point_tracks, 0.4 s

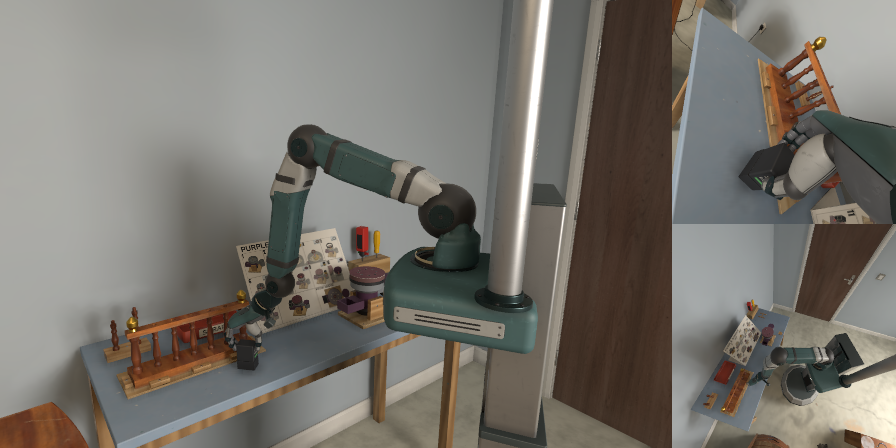R -250 338 1206, 3 90 44, -99 -4 16, 46, tips 15 15 124, 21 75 125, 4 76 125. Base. Camera 684, 0 -97 -23
0: (239.1, 309.8, 1.153)
1: (256.1, 346.0, 1.201)
2: (233.4, 343.9, 1.211)
3: (0.015, 0.015, 0.124)
4: (0.021, 0.075, 0.125)
5: (0.004, 0.076, 0.125)
base: (0.000, 0.000, 0.000)

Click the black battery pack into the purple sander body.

0: (254.6, 289.0, 1.181)
1: (268.5, 325.4, 1.227)
2: (252.1, 323.3, 1.240)
3: (0.016, 0.036, 0.121)
4: (0.021, 0.062, 0.122)
5: (0.004, 0.068, 0.123)
